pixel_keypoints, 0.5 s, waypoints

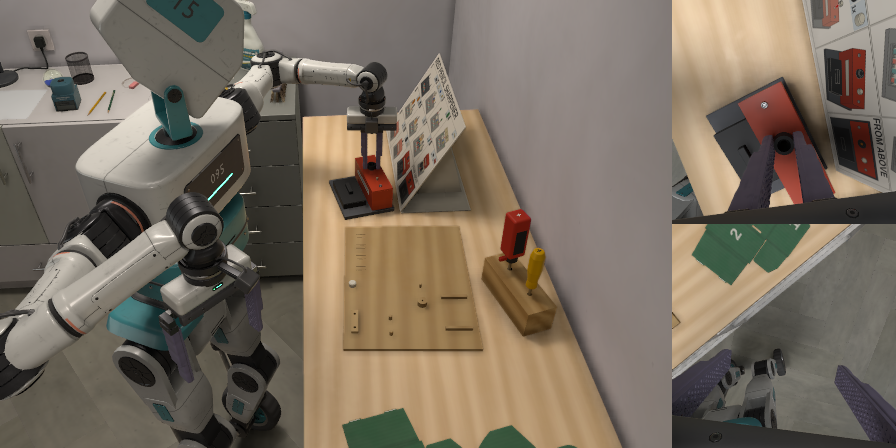R -181 195 1012, 3 77 64, -69 47 -54, 128. L 98 -167 1754, 3 77 64, 100 2 -7, 24. Base. Camera 1094, -3 -77 -64

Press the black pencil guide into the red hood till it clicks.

L535358505540415505529414504 B500500500
